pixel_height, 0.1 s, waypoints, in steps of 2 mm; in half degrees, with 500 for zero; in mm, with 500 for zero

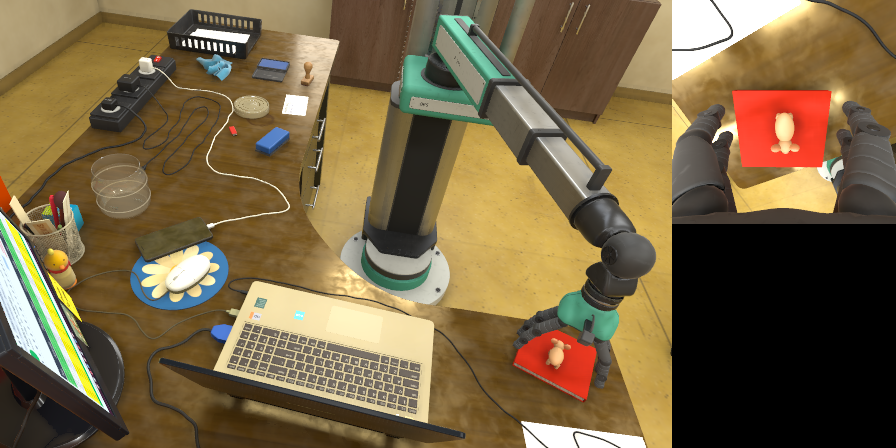R 491 738 474, -6 99 -12, -87 0 50, 126, tips 18 -74 146, 18 74 147, -18 73 147, -18 -73 147. Camera 1536, 6 68 73, 100 -9 0

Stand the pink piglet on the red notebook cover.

R567343418t500499500i500500500m500501500r500500500
